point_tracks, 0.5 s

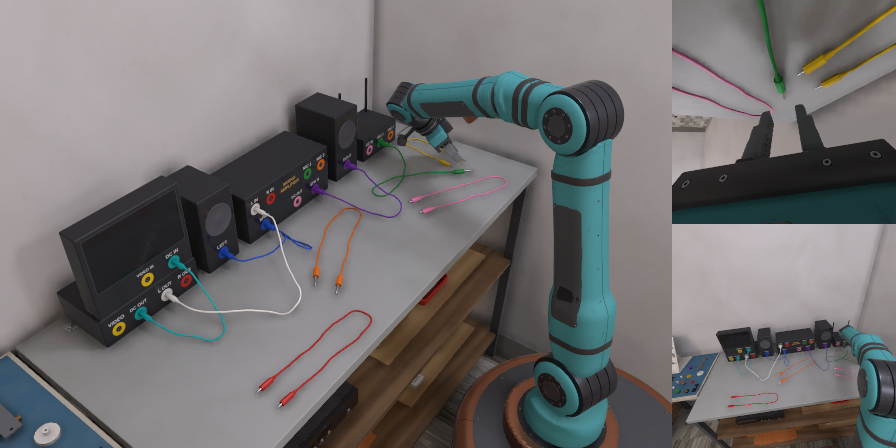R 329 -194 1725, 66 54 53, -15 -59 79, 29. Camera 955, -2 -80 -60
0: (428.8, 126.0, 1.662)
1: (456.7, 157.3, 1.706)
2: (451.3, 148.4, 1.745)

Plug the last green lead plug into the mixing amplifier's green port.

0: (431.6, 138.8, 1.688)
1: (458.5, 170.0, 1.731)
2: (453.5, 160.9, 1.770)
